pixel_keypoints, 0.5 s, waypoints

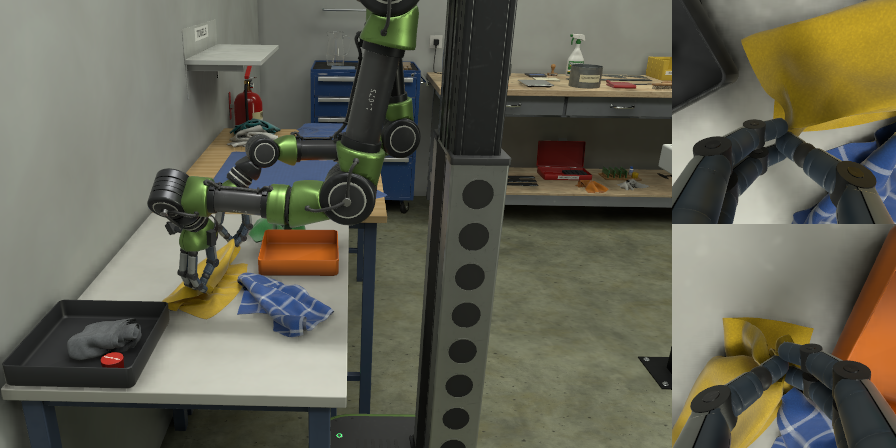R -256 38 1543, -6 93 37, 91 -10 39, 0, tips 0 -5 145, 12 4 146, -12 5 147. L -290 128 1325, -5 93 37, 54 -29 79, 0, tips 0 2 143, 12 -6 146, -12 -3 146. Base. Camera 686, 1 -93 -37

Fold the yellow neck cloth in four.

R400464503397533502407530504t500519489i500484492m500483491 L365522505372595504366600505t500484491i500514493m500516492 B500500500
